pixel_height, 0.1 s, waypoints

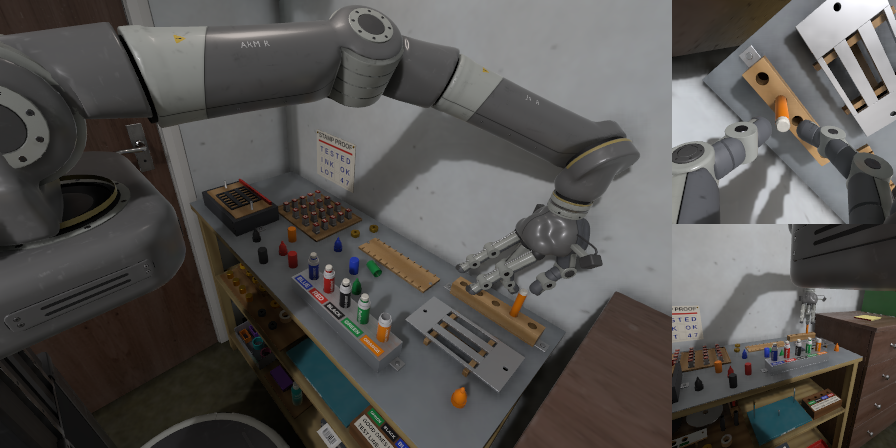R 393 463 485, -5 100 0, -100 -5 0, 24, tips 0 -24 176, 30 124 157, 0 23 178, -30 125 157. Base. Camera 584, 1 55 83, 100 -2 0

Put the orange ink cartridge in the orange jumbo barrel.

R524287113500500500499t500500500i500500501m500500500r500500500 B500500500
